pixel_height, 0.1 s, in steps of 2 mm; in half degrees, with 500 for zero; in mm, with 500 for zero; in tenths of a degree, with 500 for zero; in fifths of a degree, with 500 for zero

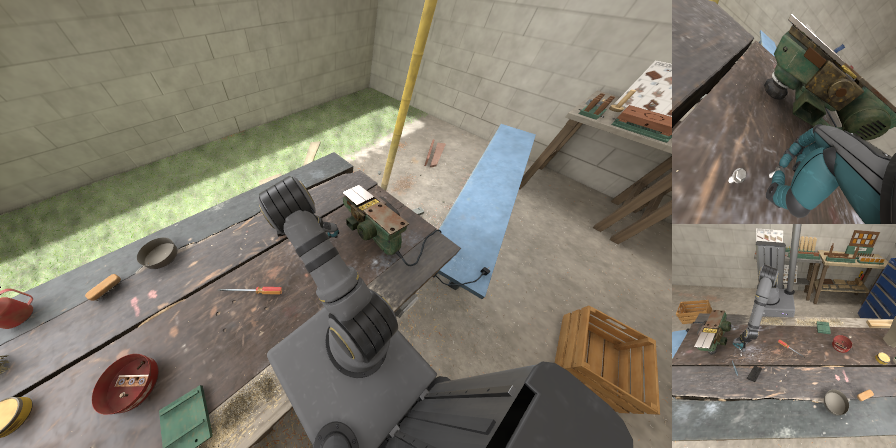R -26 744 519, 0 100 0, 98 0 22, 2, tips 15 27 91, 16 47 92, 5 36 58. Base. Head -38 52. Camera 1558, 0 78 62, 100 0 0

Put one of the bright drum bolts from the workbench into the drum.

R329237407500500500498t500503499i500497499m500500499 B500500500 E500500
